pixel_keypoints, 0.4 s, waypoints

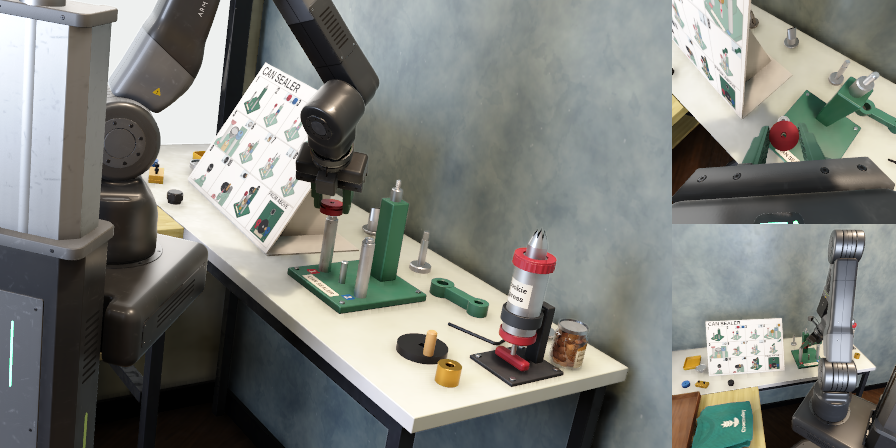R -6 -36 1614, 0 59 81, 97 20 -15, 39. Base. Camera 642, 14 -93 -33

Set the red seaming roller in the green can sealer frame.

R497403518484464516511473517 B500501500
